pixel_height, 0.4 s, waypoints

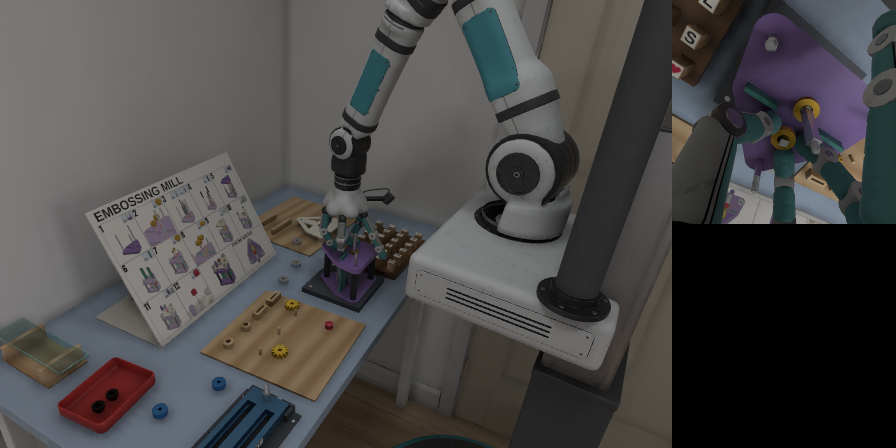R 47 565 978, 0 100 0, -72 0 -69, 20, tips 0 -18 147, 97 -31 142, 10 14 147, -10 15 147, -99 -32 141. Base. Camera 686, 2 46 89, 100 -5 0

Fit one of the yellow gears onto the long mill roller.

R343243121500500500507t500497500i502499499m503503500r498503500l497499498 B500500500
